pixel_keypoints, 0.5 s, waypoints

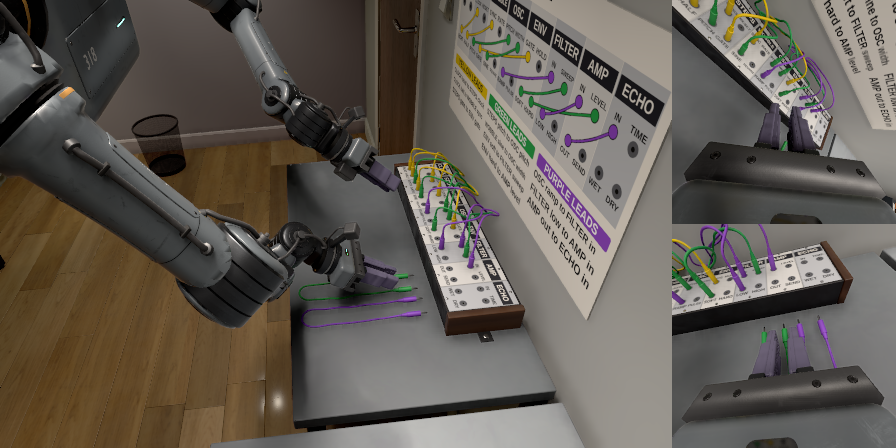R 104 104 947, 89 32 34, 7 62 -78, 16. L 110 -84 993, 78 51 36, 40 3 -92, 16. Base. Camera 729, -5 -78 -63

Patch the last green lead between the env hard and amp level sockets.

R498553502550570503553589503 L498399504548448504545436501 B500500500
